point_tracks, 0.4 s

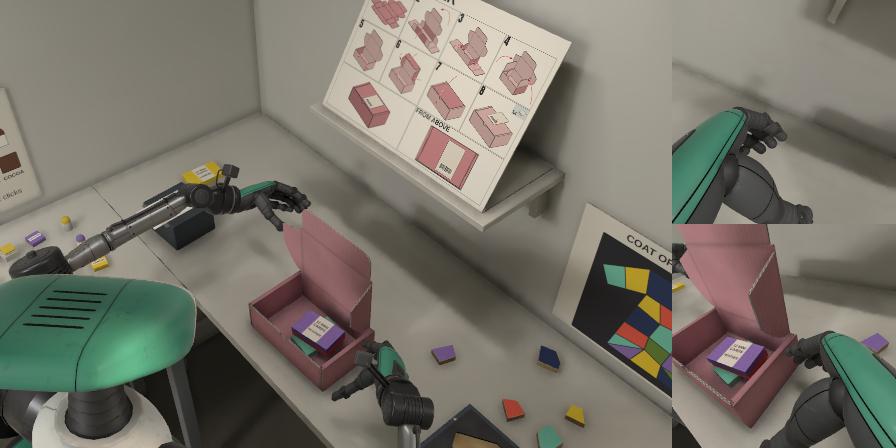R 32 266 1327, -62 27 74, 49 -61 63, 96, tips 15 -15 122, 21 107 124, 4 106 125, -13 107 121, -28 104 102. L -86 -16 1559, 79 59 16, -34 64 -69, 76, tips 15 -2 125, 21 -93 125, 4 -93 125, -13 -93 122, -27 -94 107. Base. Camera 1972, 0 -74 -68
0: (397.8, 360.6, 1.238)
1: (337.2, 393.0, 1.290)
2: (367.4, 346.3, 1.363)
3: (0.015, -0.015, 0.122)
4: (0.021, 0.107, 0.124)
5: (0.004, 0.106, 0.125)
6: (-0.013, 0.107, 0.121)
7: (-0.028, 0.104, 0.102)
10: (249.6, 181.9, 1.540)
11: (286.2, 230.1, 1.526)
12: (303.3, 201.7, 1.592)
13: (0.015, -0.002, 0.125)
14: (0.021, -0.093, 0.125)
15: (0.004, -0.093, 0.125)
16: (-0.013, -0.093, 0.122)
17: (-0.027, -0.094, 0.107)
base: (0.000, 0.000, 0.000)

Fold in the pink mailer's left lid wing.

0: (366.3, 346.7, 1.199)
1: (322.9, 396.8, 1.251)
2: (342.4, 352.0, 1.320)
3: (0.015, -0.003, 0.125)
4: (0.021, 0.092, 0.126)
5: (0.004, 0.093, 0.125)
6: (-0.012, 0.095, 0.121)
7: (-0.028, 0.095, 0.107)
10: (249.5, 181.5, 1.539)
11: (286.3, 229.9, 1.526)
12: (303.3, 201.3, 1.592)
13: (0.016, -0.001, 0.125)
17: (-0.027, -0.094, 0.108)
